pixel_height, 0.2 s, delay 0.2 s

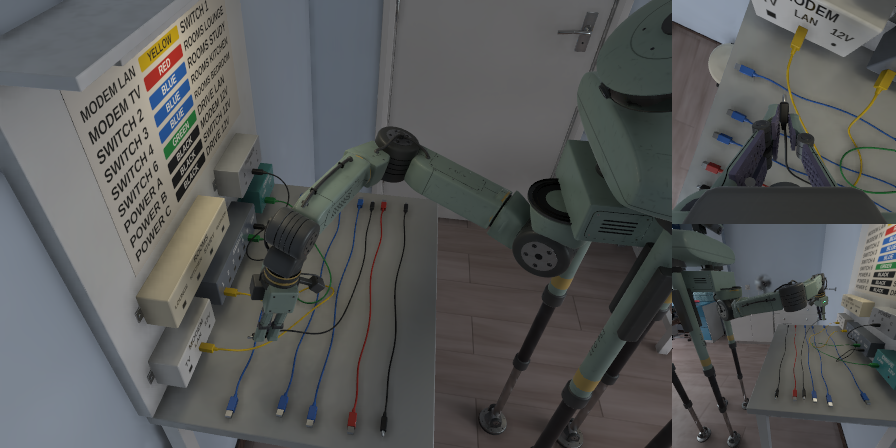R -135 776 564, -26 96 -7, -25 0 97, 11. Base. Camera 894, 0 67 75, 100 0 0

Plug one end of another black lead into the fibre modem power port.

R245320106500534500489 B500500500
